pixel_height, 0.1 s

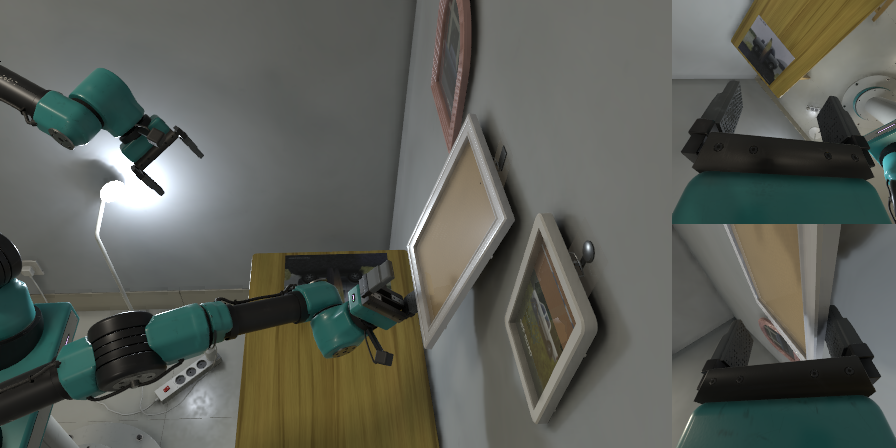R 126 785 593, 65 -75 8, 75 66 2, 88. L -314 726 828, 57 82 -12, -71 41 -58, 94. Camera 1241, 0 73 68, 100 0 0

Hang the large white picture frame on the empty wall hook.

R416282456495495512506
